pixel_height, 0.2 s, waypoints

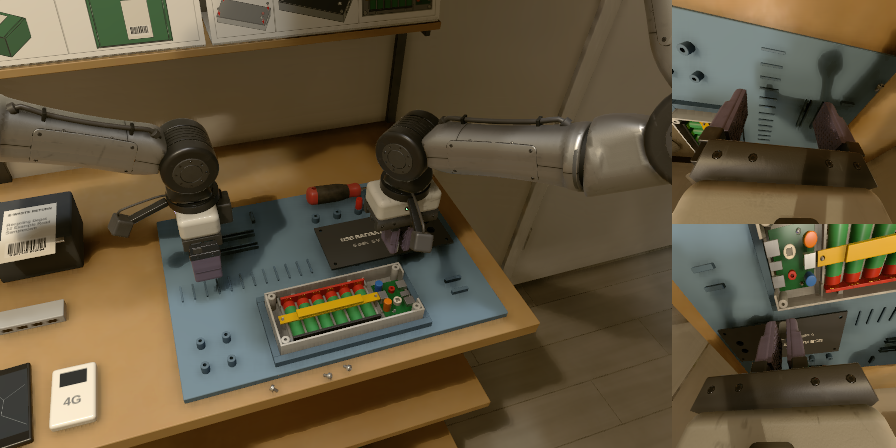R 117 599 593, 0 100 0, -95 0 -32, 10. L -172 608 567, 0 100 0, -32 0 95, 82. Base. Camera 688, 3 69 72, 100 -4 0

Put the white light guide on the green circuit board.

R400259089500500500490 L202248079 B500500500
